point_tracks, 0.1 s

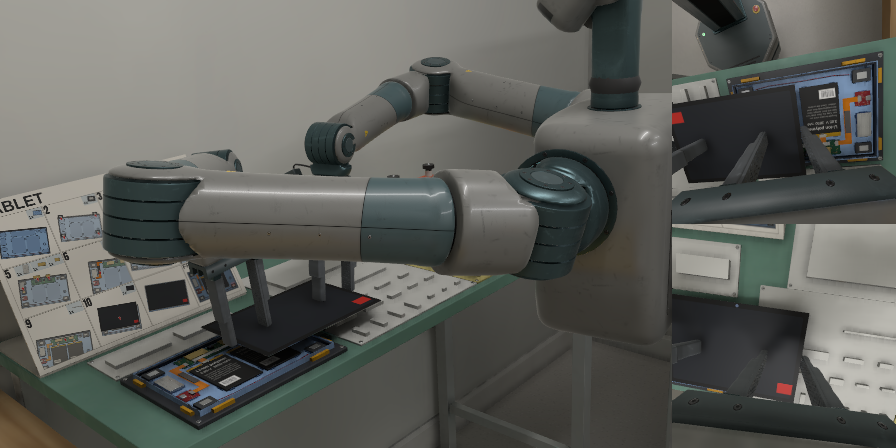R -4 114 1357, 2 97 24, 71 -19 68, 61. L -143 166 1225, 14 92 36, -70 35 -63, 61. Base. Camera 548, -8 -95 -29
0: (331.1, 221.9, 1.328)
1: (316.1, 293.1, 1.329)
2: (348.7, 282.0, 1.384)
10: (231.3, 258.5, 1.182)
11: (225.8, 337.7, 1.200)
12: (264.9, 315.5, 1.251)
base: (0.000, 0.000, 0.000)

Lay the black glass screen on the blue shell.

0: (305.6, 232.3, 1.279)
1: (289.0, 306.0, 1.279)
2: (323.4, 295.1, 1.334)
10: (200.2, 271.5, 1.139)
11: (196.2, 353.2, 1.157)
12: (237.1, 329.5, 1.207)
